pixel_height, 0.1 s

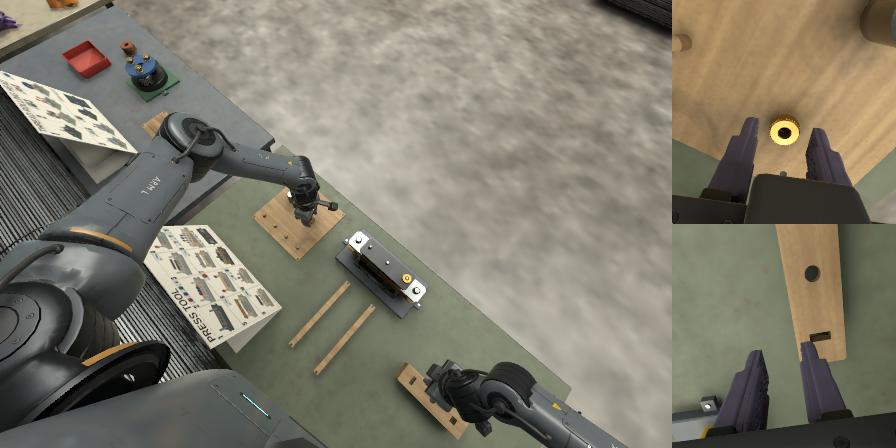R 258 808 -120, 0 100 0, -69 0 -72, 29. L -93 897 372, 0 100 0, 37 0 93, 43. Base. Camera 940, 0 93 36, 100 0 0

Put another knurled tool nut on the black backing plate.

R433377132 L310219026500500500500 B500500500
